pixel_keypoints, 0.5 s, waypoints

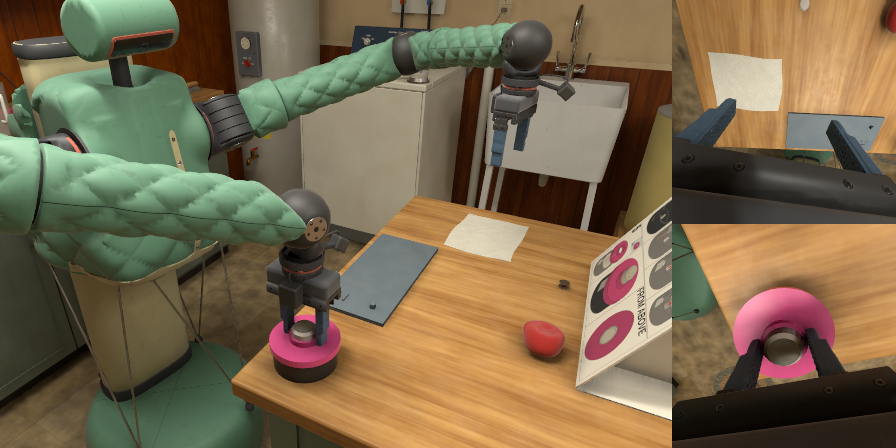R -51 177 813, 0 89 46, 87 23 -44, 53. L 354 -147 1008, 0 89 46, -63 36 -69, 110. Camera 1375, 0 -89 -46

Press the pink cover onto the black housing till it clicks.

R466577509452658505484676511 L680304500657404500682380500
